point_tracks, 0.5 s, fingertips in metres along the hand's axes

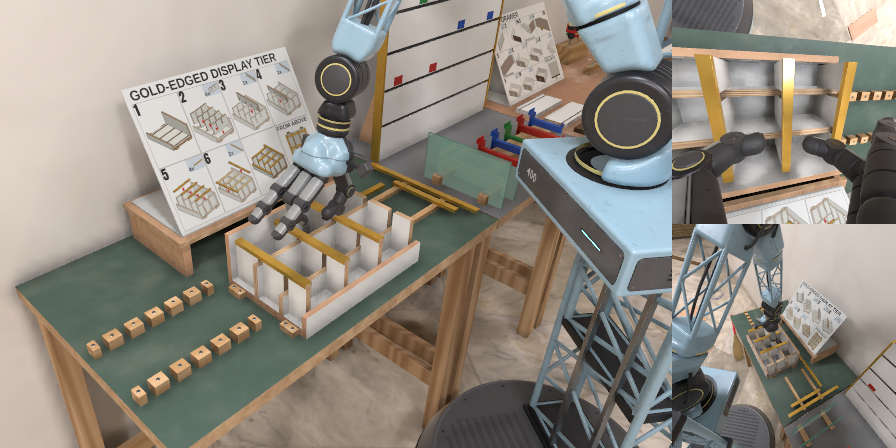R -42 -9 1147, -19 90 40, -68 17 -71, 44, tips 0 -34 159, 30 120 161, 0 33 161, -30 125 157. Base. Camera 768, 3 -84 -55
0: (325.1, 160.3, 1.099)
1: (324.9, 215.9, 1.170)
2: (301.5, 221.3, 1.124)
3 thumb: (0.000, -0.034, 0.159)
4 index: (0.030, 0.120, 0.161)
5 middle: (0.000, 0.033, 0.161)
6 ring: (-0.030, 0.125, 0.157)
base: (0.000, 0.000, 0.000)

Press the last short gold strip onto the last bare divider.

0: (359.8, 131.1, 1.174)
1: (369.7, 185.4, 1.250)
2: (326.0, 185.1, 1.211)
3 thumb: (0.000, -0.052, 0.176)
4 index: (0.030, 0.125, 0.156)
5 middle: (0.000, 0.050, 0.178)
